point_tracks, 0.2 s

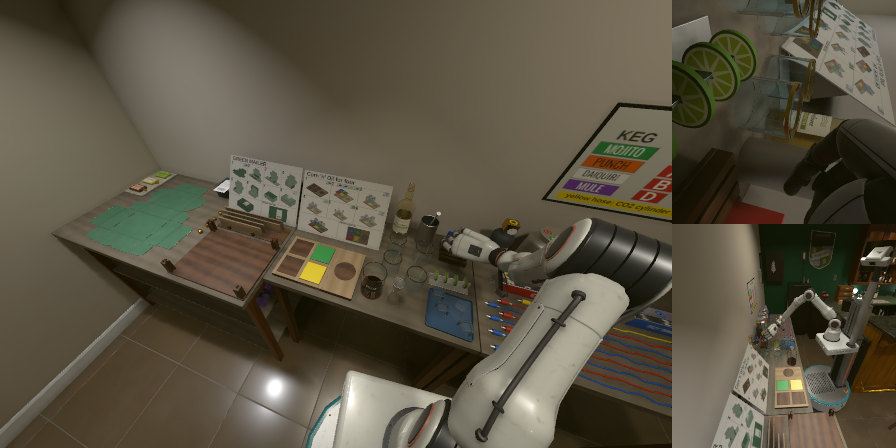R 522 83 945, 33 -14 93, -92 -27 28, 65, tips 21 7 177, 21 125 178, 9 62 105, -14 57 94, -31 55 85. Base. Camera 817, 0 -72 -69
0: (465.0, 250.0, 0.833)
1: (469.8, 245.7, 0.933)
2: (448.1, 239.8, 0.957)
3: (0.021, 0.007, 0.177)
4: (0.021, 0.125, 0.178)
5: (0.009, 0.062, 0.105)
6: (-0.014, 0.057, 0.094)
7: (-0.031, 0.055, 0.085)
base: (0.000, 0.000, 0.000)

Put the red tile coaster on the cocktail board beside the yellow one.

0: (462.5, 248.9, 0.866)
1: (467.6, 244.8, 0.966)
2: (446.6, 239.1, 0.990)
4: (0.021, 0.126, 0.178)
7: (-0.030, 0.056, 0.084)
